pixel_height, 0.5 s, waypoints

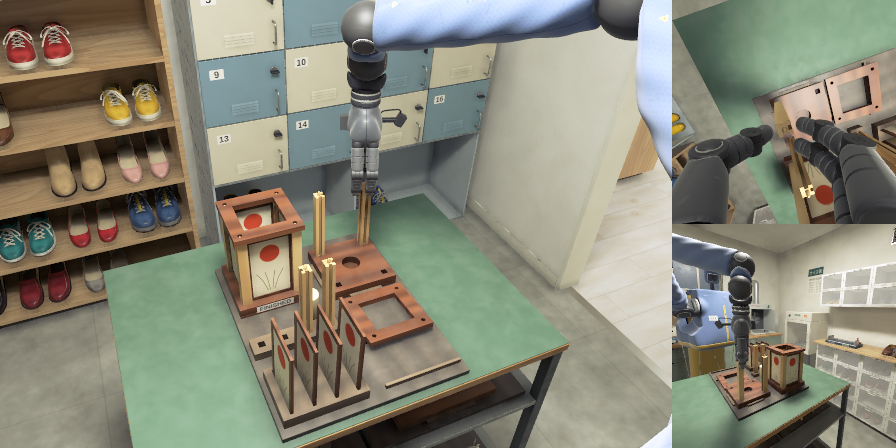R 69 676 1037, 0 100 -9, 2 -9 -100, 27, tips 0 -26 177, 15 25 178, -15 23 178. Base. Camera 880, 1 61 79, 100 -2 0

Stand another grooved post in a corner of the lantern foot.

R345183250504503500499t500499500i500500500m500501500 B500500500
